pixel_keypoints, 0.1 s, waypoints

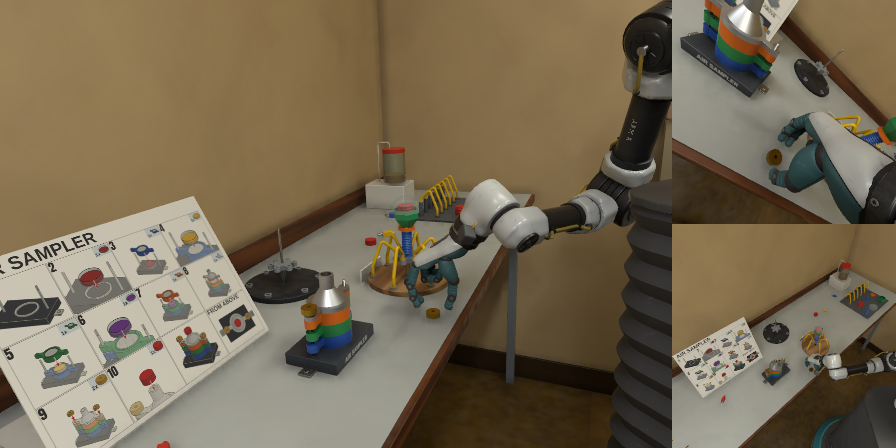R 189 150 967, 8 96 28, -88 -6 46, 44, tips 15 18 125, 24 77 126, 7 76 126, -10 40 66, -22 39 59. Base. Camera 461, -7 -96 -28

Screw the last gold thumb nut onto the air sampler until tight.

R595539503614629501579622504t500500500i500499500m500500500r500502498l500500500 B500500500
